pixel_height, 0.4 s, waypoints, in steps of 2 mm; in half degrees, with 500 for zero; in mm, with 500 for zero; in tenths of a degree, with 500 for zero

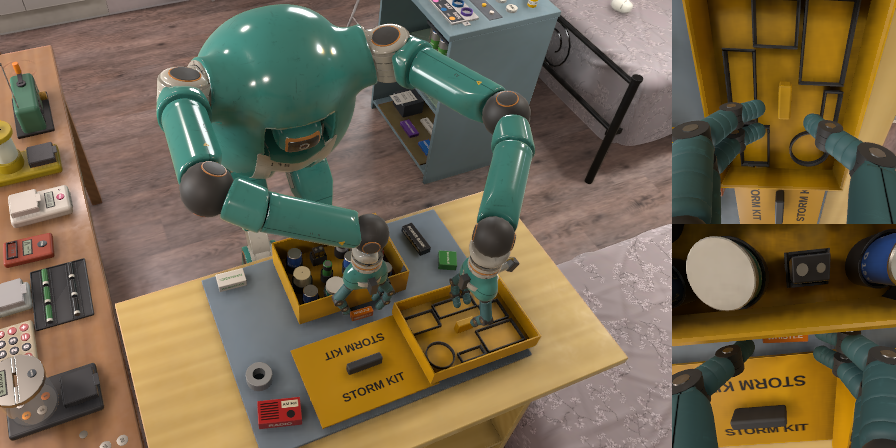R 89 1138 741, 0 100 0, 94 0 34, 53, tips 0 -35 146, 12 35 147, -12 35 147. L 301 1096 704, 0 100 0, 38 0 -93, 34, tips 0 26 146, 12 -25 146, -12 -24 147. Base. Camera 1893, 2 76 64, 100 -3 0

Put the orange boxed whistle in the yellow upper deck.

R360310365499501501499t500501500i500500500m500500500 L467309398500499500499t500499499i500500500m500500500 B500500500
